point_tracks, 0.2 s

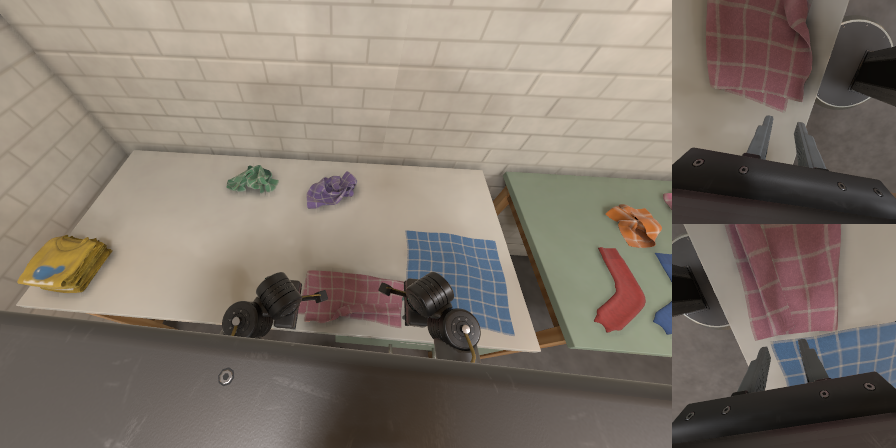R 203 242 720, 2 45 89, 9 -89 44, 40. L -117 242 707, 1 45 89, -9 89 -44, 31. Base. Head 6 57. Camera 1598, 0 -54 -84
0: (417.0, 300.0, 0.613)
1: (405.9, 318.2, 0.707)
2: (405.3, 296.5, 0.733)
10: (285.9, 301.5, 0.599)
11: (292.1, 318.2, 0.695)
12: (295.1, 299.3, 0.718)
base: (0.000, 0.000, 0.000)
head: (0.100, 0.999)

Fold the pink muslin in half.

0: (409.9, 298.3, 0.623)
1: (399.8, 318.4, 0.713)
2: (399.2, 297.1, 0.742)
10: (295.0, 304.5, 0.606)
11: (299.7, 322.7, 0.698)
12: (302.5, 303.9, 0.723)
base: (0.000, 0.000, 0.001)
head: (0.101, 0.999)
